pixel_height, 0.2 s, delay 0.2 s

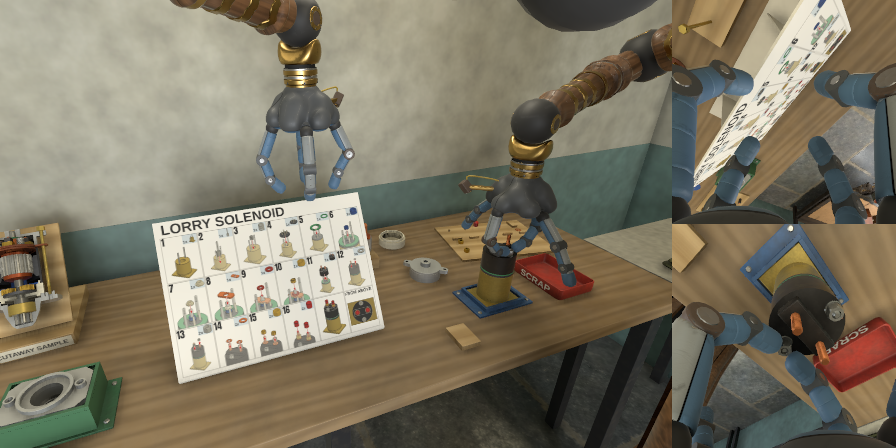R 368 428 726, 1 100 1, 91 -1 42, 13, tips 0 -16 162, 136 0 165, -1 16 161, -138 0 163. L -63 250 713, 0 100 0, 99 0 16, 83, tips 0 51 179, 52 0 179, 0 -51 178, -52 0 179. Base. Camera 569, -1 43 90, 100 3 0

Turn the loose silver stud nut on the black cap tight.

R509252141500451499503t500498500i506500496m500502501r495500497 L306182319500500500501i499500500m500500500r500500500 B500500500
